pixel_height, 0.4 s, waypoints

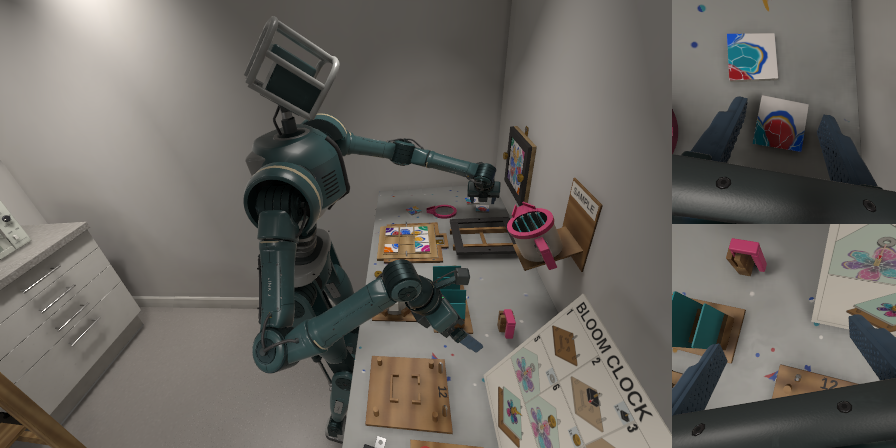R 169 589 487, 56 82 14, 25 0 -97, 110. L 483 707 1180, 21 82 53, 93 0 -37, 64. Base. Camera 751, -9 52 85, 99 16 0

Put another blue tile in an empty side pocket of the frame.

R458323162500500500500 L482204021500498500497 B500500500
